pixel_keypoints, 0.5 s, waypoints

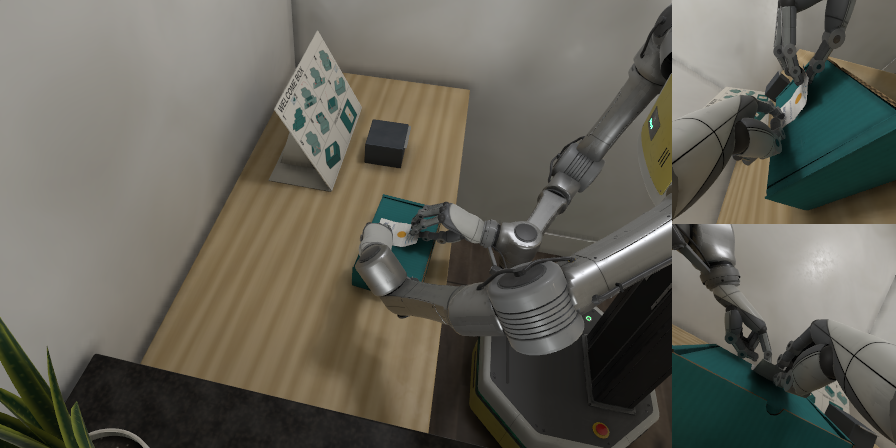R 192 19 1213, -76 21 61, -55 -70 -45, 0, tips 18 44 134, 25 58 135, 6 59 135, -11 57 131. L 83 72 1214, -19 38 91, -21 88 -42, 0, tips 27 -86 102, 31 -121 130, 5 -44 70, -11 -41 64. Base. Camera 1806, 0 -66 -75

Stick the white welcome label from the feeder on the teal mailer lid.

R601468489580515502569505507t499491500i500507500m500507500r500510500 L548519507533554505535542505t500500501i502512504m500500499r500500500 B500500500
